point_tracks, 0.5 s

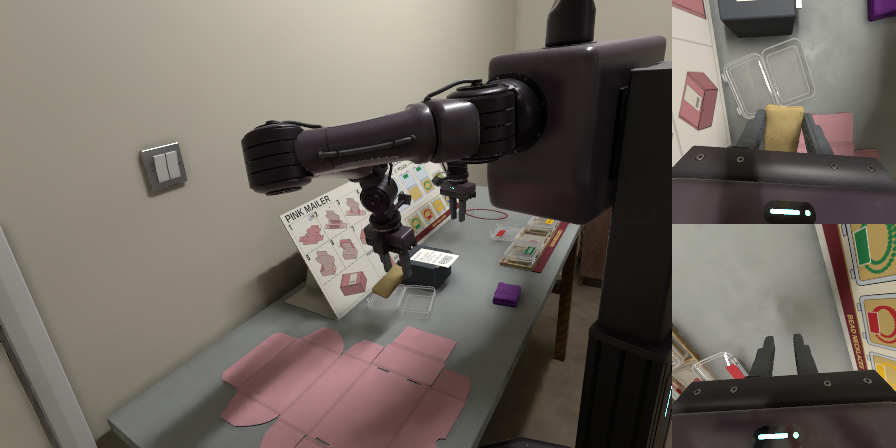R 408 -25 1387, 11 93 36, -56 -24 80, 24. L 145 108 981, 26 82 50, 70 19 -68, 46. Base. Camera 605, -11 -93 -36
0: (456.5, 181.2, 1.344)
1: (462.0, 217.2, 1.370)
2: (451.7, 214.2, 1.405)
10: (386.3, 226.9, 0.921)
11: (407.9, 272.2, 0.959)
12: (385.6, 264.8, 1.004)
base: (0.000, 0.000, 0.000)

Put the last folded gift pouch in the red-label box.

0: (456.7, 181.2, 1.344)
1: (462.2, 217.2, 1.370)
2: (451.9, 214.2, 1.405)
10: (413.9, 209.8, 1.004)
11: (433.2, 250.0, 1.049)
12: (411.9, 244.6, 1.090)
